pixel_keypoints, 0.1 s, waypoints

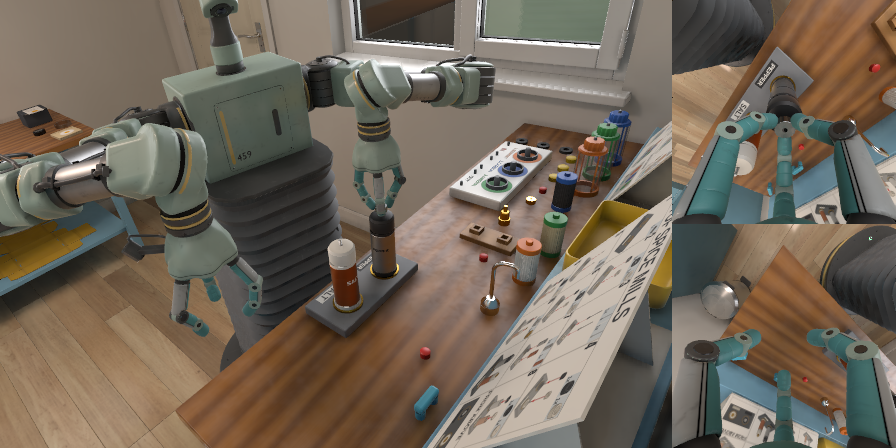R -166 123 646, 11 82 56, 52 -53 67, 60, tips 0 -38 146, 33 19 146, -33 19 146. L 90 -39 901, 13 83 55, 88 -35 32, 19, tips 0 18 146, 15 -8 147, -16 -8 146. Base. Camera 680, -11 -82 -56

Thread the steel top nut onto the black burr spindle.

R362527498364655498405598502t500500500i501499500m500500500 L539388502549468496538471507t500493497i491505496m509506495 B500501500
